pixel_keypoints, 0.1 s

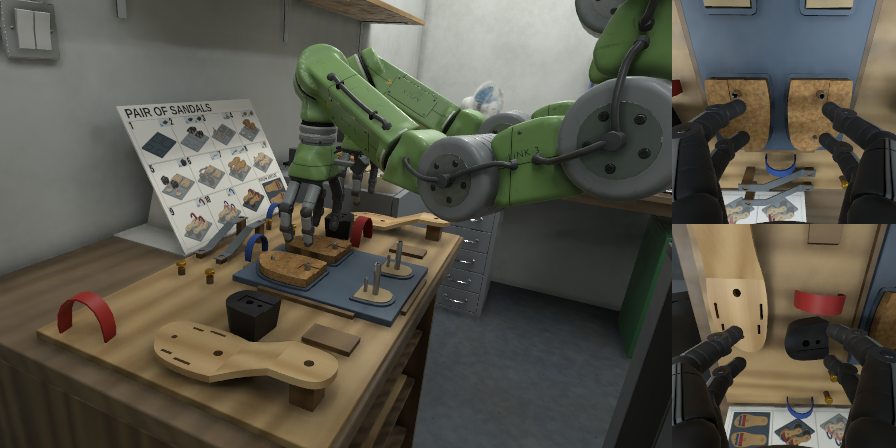R 45 -71 1001, -7 94 33, -37 28 -89, 82, tips 18 -48 147, 18 50 147, -18 51 147, -18 -50 147. L -41 8 790, -7 94 33, -44 27 -86, 74, tips 18 45 147, 18 -46 147, -18 -45 147, -18 47 147. Base. Camera 365, 7 -94 -33

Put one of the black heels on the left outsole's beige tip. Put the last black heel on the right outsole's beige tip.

R513384487514458487503474489t500499500i500495500m500495500r500505500 L463417416445538420474513421t500499500i500503500m500503500r500496500
